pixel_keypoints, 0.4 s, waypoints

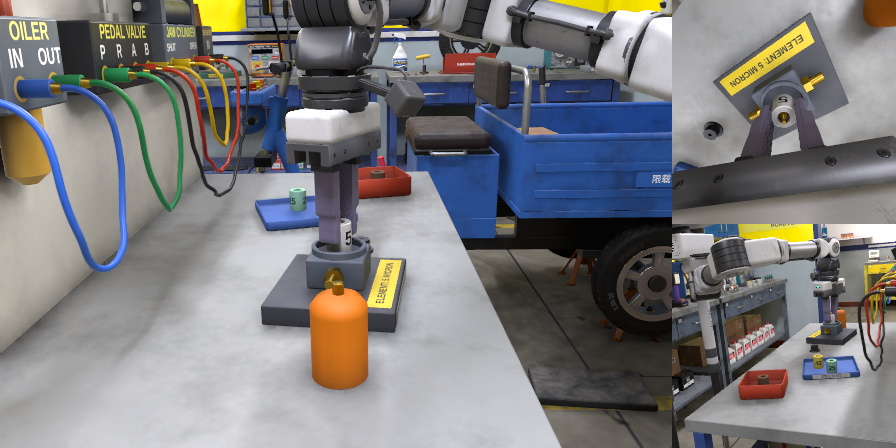R 2 2 632, 2 96 28, -48 26 -84, 25. Camera 266, -2 -96 -29

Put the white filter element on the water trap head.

R497327501513493508488515492
